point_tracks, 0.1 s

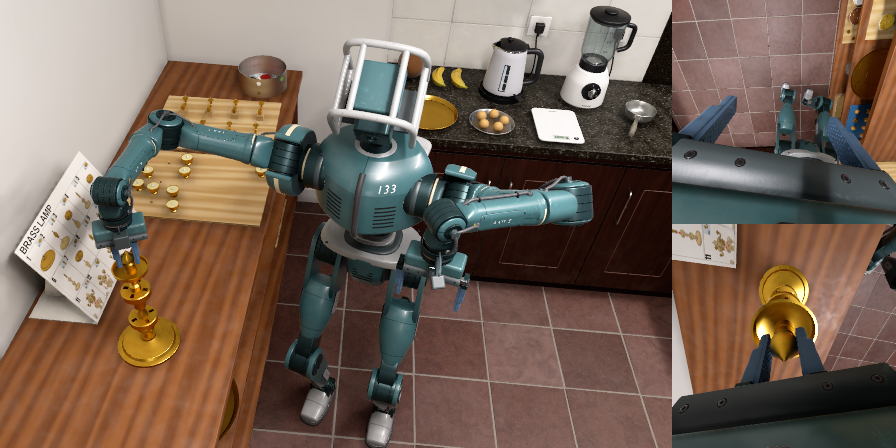R -487 84 1469, -4 73 68, 94 -21 28, 29. L 185 144 1269, -4 73 68, -94 -27 22, 110. Base. Camera 1407, 4 -73 -68
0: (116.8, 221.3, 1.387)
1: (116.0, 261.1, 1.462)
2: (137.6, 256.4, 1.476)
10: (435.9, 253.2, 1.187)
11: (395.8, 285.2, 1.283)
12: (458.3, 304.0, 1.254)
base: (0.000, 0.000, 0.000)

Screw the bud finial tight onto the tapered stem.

0: (116.5, 220.7, 1.387)
1: (112.8, 260.2, 1.463)
2: (140.3, 256.2, 1.476)
10: (435.7, 253.2, 1.187)
11: (395.7, 285.2, 1.283)
12: (458.1, 304.1, 1.254)
